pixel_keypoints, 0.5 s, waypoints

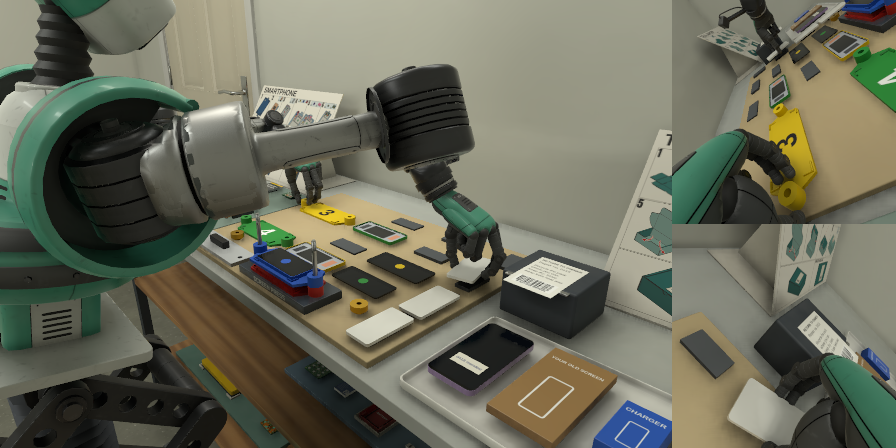R 237 72 864, 4 93 37, 79 19 -58, 44, tips 15 16 124, 24 74 125, 7 75 125, -10 41 57, -21 40 52. L -79 -65 1276, 16 96 24, -71 -6 70, 33, tips 15 -22 125, 24 -69 126, 6 -71 125, -10 -41 66, -21 -39 59. Base. Camera 437, -3 -93 -37

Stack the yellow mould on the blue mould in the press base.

R614458500596554486624558514t501511499i499494499m500494498r500500500l500500500 L461392500465461493472461508t500491500i500509500m500510500r500500500l500500500 B500500500
